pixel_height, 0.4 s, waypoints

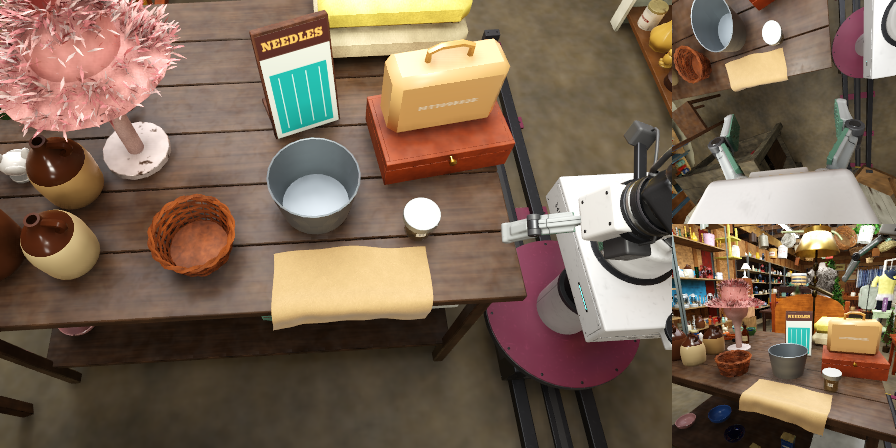R 289 626 292, -23 95 22, 97 23 2, 125. Camera 1041, -1 89 45, 100 1 0

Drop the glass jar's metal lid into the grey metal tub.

R520222358483539518495
